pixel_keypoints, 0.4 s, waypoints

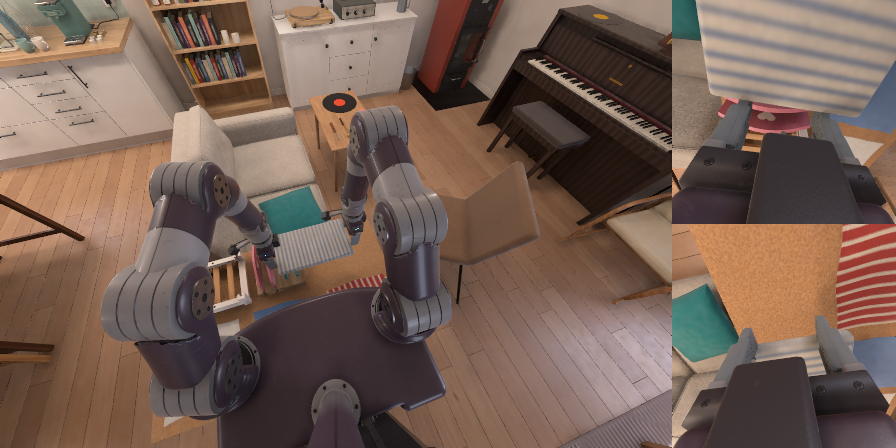R 55 34 862, 1 53 85, 30 81 -51, 72. L -230 114 821, -1 53 85, 30 81 -51, 72. Base. Camera 944, 0 -52 -85

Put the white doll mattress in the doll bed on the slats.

R515485499509497499517528499 L427521501438560505435531498 B500503500
